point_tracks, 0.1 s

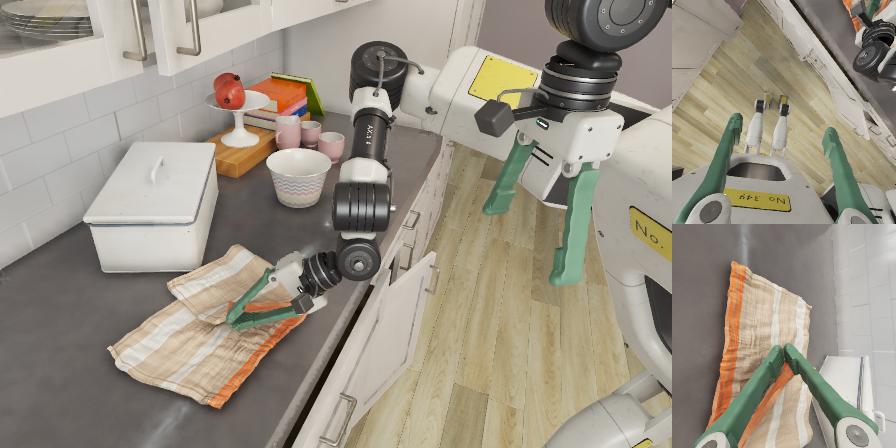R -175 167 801, -85 48 22, -53 -76 -38, 1. L 223 15 528, -2 83 56, -24 -55 80, 124. Camera 643, 6 -84 -55
0: (291.7, 286.8, 0.775)
1: (239.1, 321.7, 0.805)
2: (231.7, 313.5, 0.797)
10: (557.2, 139.4, 0.461)
11: (494.6, 204.1, 0.586)
12: (567.2, 275.4, 0.470)

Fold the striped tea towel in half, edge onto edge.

0: (284.5, 299.5, 0.757)
1: (231.3, 336.5, 0.786)
2: (221.9, 328.0, 0.773)
10: (557.8, 138.7, 0.461)
11: (494.9, 203.5, 0.585)
12: (567.7, 274.8, 0.470)
